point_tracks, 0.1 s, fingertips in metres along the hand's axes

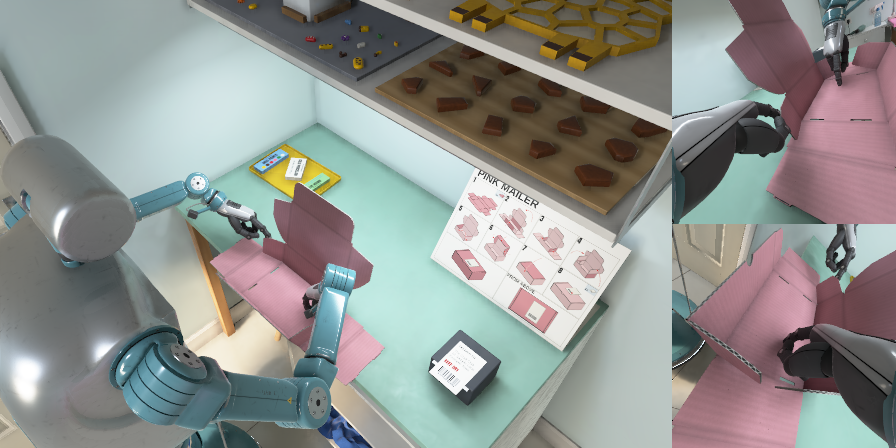R -35 245 1336, 13 81 57, -50 -44 75, 0, tips 32 78 94, 29 111 121, 5 41 64. L -250 52 1511, 24 88 40, -97 18 17, 0, tips 32 -78 94, 29 -111 121, 5 -40 64. Base. Camera 1962, -3 -69 -73
0: (314.3, 283.2, 1.267)
1: (323.4, 320.0, 1.328)
2: (319.7, 315.6, 1.343)
3 thumb: (0.032, 0.078, 0.094)
4 index: (0.029, 0.111, 0.121)
5 middle: (0.005, 0.041, 0.064)
10: (236.6, 203.9, 1.463)
11: (246.4, 241.3, 1.513)
12: (252.8, 240.1, 1.509)
13 thumb: (0.032, -0.078, 0.094)
14 index: (0.029, -0.111, 0.121)
15 middle: (0.005, -0.040, 0.064)
base: (0.000, 0.000, 0.000)

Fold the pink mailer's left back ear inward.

0: (313.9, 285.6, 1.277)
1: (323.9, 323.3, 1.332)
2: (320.3, 319.1, 1.348)
4 index: (0.028, 0.108, 0.122)
10: (230.3, 213.9, 1.436)
11: (240.0, 250.6, 1.493)
12: (246.6, 249.4, 1.490)
13 thumb: (0.032, -0.078, 0.095)
14 index: (0.029, -0.109, 0.122)
